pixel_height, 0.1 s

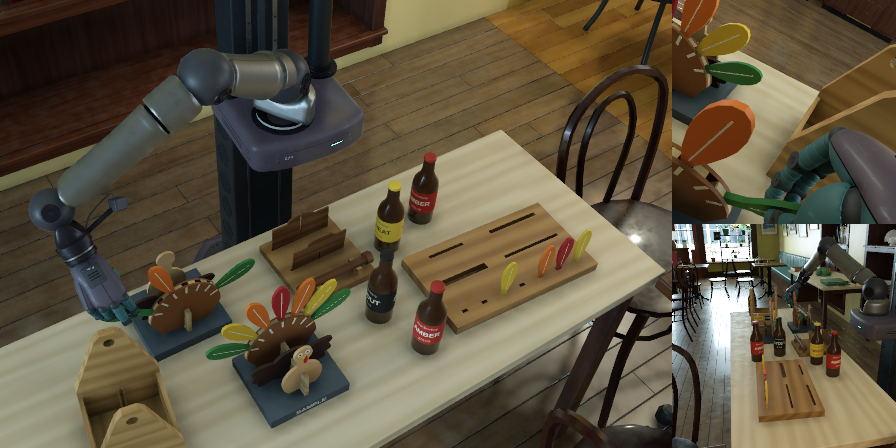R -318 1262 945, 21 97 11, 53 -1 -85, 1, tips 16 38 124, 24 54 125, 6 54 125, -10 43 56, -22 42 51. Base. Camera 1401, 4 73 68, 100 -5 0

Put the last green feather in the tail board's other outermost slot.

R127310138500500500499t502512495i498494497m500496498r500500500l501500500 B500500500
